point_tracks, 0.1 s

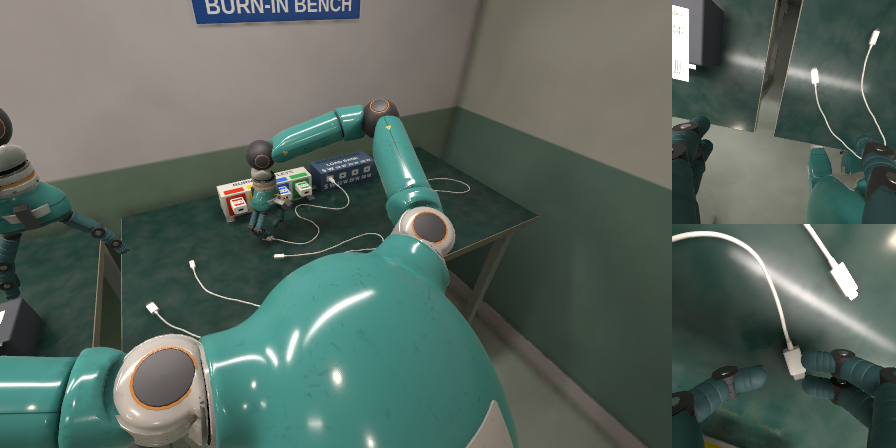R -187 18 901, -2 79 62, -49 53 -69, 27, tips 0 -23 129, 12 21 130, -12 22 131. L -436 67 513, -1 79 61, 79 -37 49, 126, tips 0 75 145, 12 -74 147, -12 -74 147. Base. Camera 600, 2 -79 -62
0: (265.2, 194.1, 0.827)
1: (275.1, 225.0, 0.918)
2: (264.6, 233.9, 0.885)
3: (0.000, -0.023, 0.129)
4: (0.012, 0.021, 0.130)
5: (-0.012, 0.022, 0.131)
10: (24.8, 202.8, 0.439)
11: (118.7, 245.9, 0.548)
12: (10.1, 284.5, 0.477)
13: (0.000, 0.075, 0.145)
14: (0.012, -0.074, 0.147)
15: (-0.012, -0.074, 0.147)
base: (0.000, 0.000, 0.000)

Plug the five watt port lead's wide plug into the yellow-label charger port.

0: (263.8, 196.3, 0.821)
1: (272.3, 226.6, 0.913)
2: (264.9, 236.7, 0.877)
10: (24.6, 202.7, 0.439)
11: (118.6, 245.8, 0.548)
12: (10.0, 284.4, 0.477)
